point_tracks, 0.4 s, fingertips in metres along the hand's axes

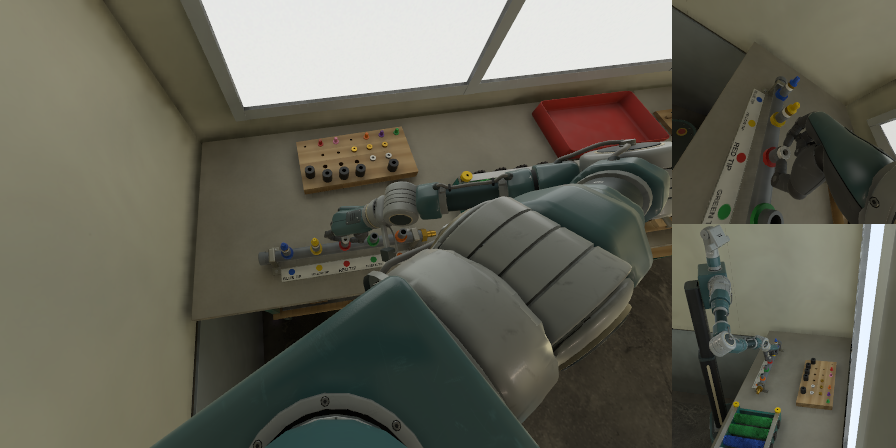R 25 43 712, -1 40 91, -100 -9 3, 11, tips 18 28 107, 18 64 108, 7 45 65, -10 42 57, -22 41 52. Base. Head -34 66. Camera 754, 0 -41 -91
0: (346.5, 220.7, 0.602)
1: (350.1, 239.6, 0.711)
2: (338.6, 238.6, 0.712)
3 thumb: (0.018, 0.028, 0.107)
4 index: (0.018, 0.064, 0.108)
5 middle: (0.007, 0.045, 0.065)
6 ring: (-0.010, 0.042, 0.057)
7 little: (-0.022, 0.041, 0.052)
base: (0.000, 0.000, 0.000)
head: (-0.602, 1.151)

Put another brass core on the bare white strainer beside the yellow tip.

0: (347.0, 217.4, 0.585)
1: (352.0, 237.5, 0.695)
2: (337.3, 236.2, 0.696)
3 thumb: (0.017, 0.023, 0.107)
4 index: (0.017, 0.070, 0.107)
5 middle: (0.007, 0.044, 0.073)
6 ring: (-0.010, 0.041, 0.062)
7 little: (-0.022, 0.040, 0.056)
